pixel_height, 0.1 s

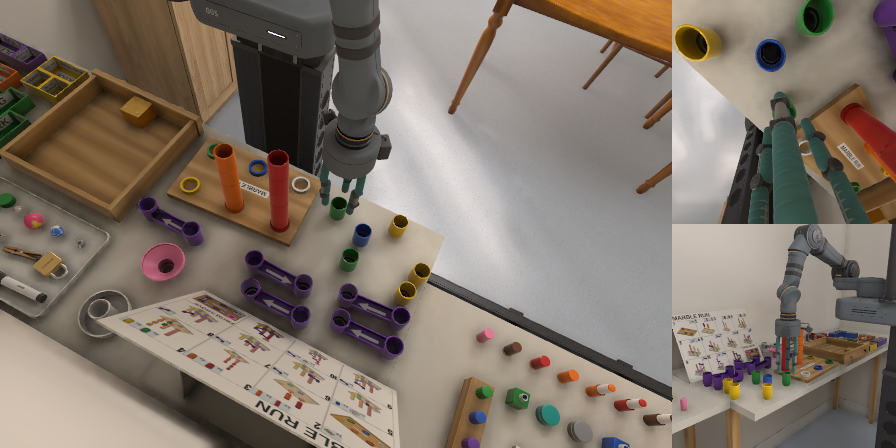R 86 717 465, 1 100 0, -35 0 -94, 49. Base. Camera 791, 9 87 49, 99 -11 0

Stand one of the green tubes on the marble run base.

R339204049500499500500 B500500500
